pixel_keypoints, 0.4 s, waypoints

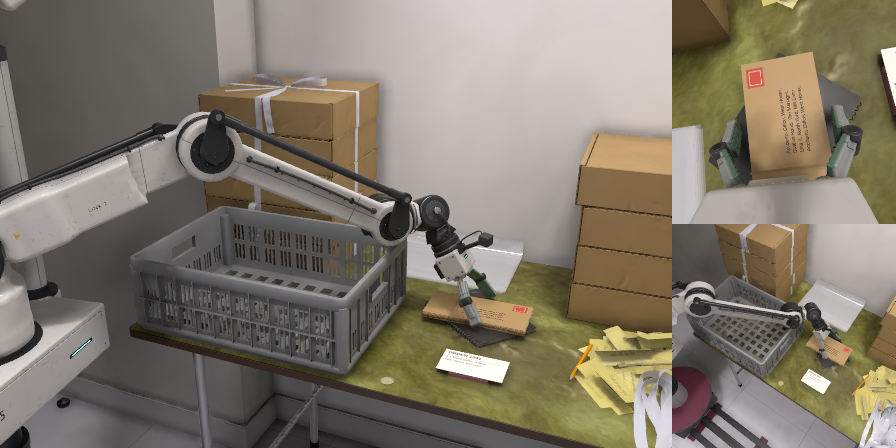R 327 189 1491, 52 85 8, -41 33 -85, 120. Base. Camera 741, -1 -93 -36

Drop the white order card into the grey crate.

R620547495655595497639638493 B500500500
